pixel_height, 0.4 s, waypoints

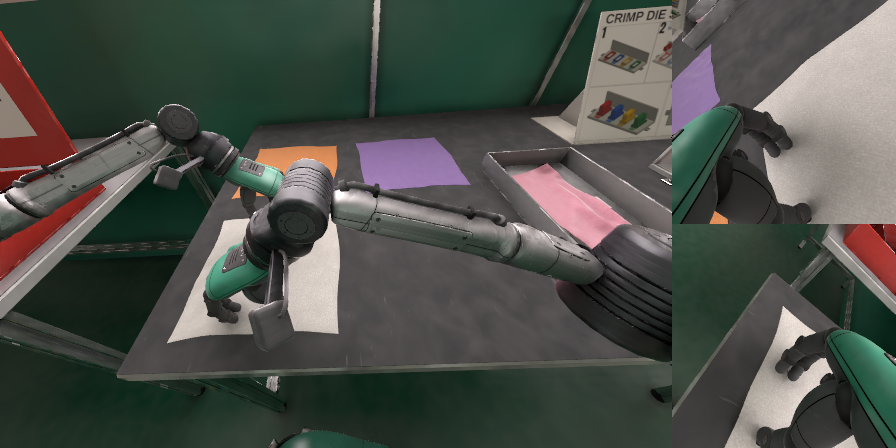R -142 323 141, 0 100 0, -100 0 -2, 55, tips 15 12 125, 24 81 126, 6 82 125, -10 40 66, -21 40 59. L -147 323 335, 0 100 0, -100 0 -1, 55, tips 15 -12 125, 23 -81 125, 6 -81 125, -10 -40 66, -22 -40 59. Base. Head 12 28. Camera 338, -5 72 70, 100 7 0

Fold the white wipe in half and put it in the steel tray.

R256310012500500499479t500515500i500489500m500499500r500500499l500500500 L276220012500500501476t500484500i500511500m500502500r500500499l500500499 B500500500
